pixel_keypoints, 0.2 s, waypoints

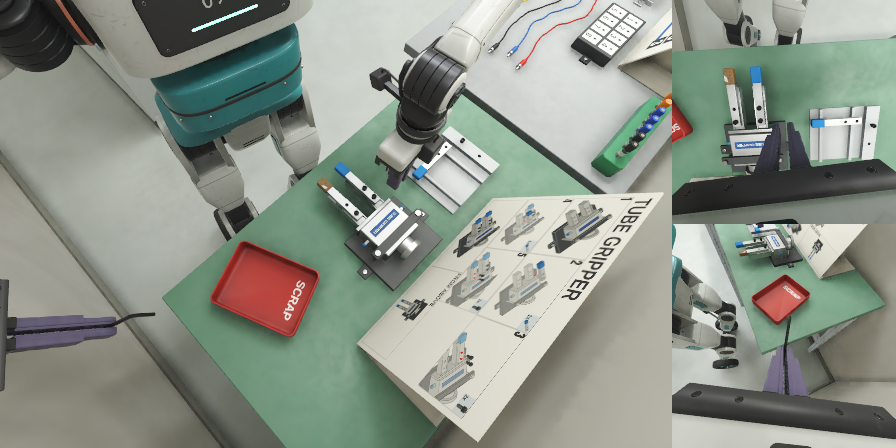R -342 153 533, 53 15 83, 25 91 -32, 4. L 117 -88 692, -2 34 94, 64 -72 27, 13. Base. Camera 703, 3 -34 -94

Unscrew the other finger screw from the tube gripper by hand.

R163667500269643499269663501 L551401471547443475534457477 B500500500
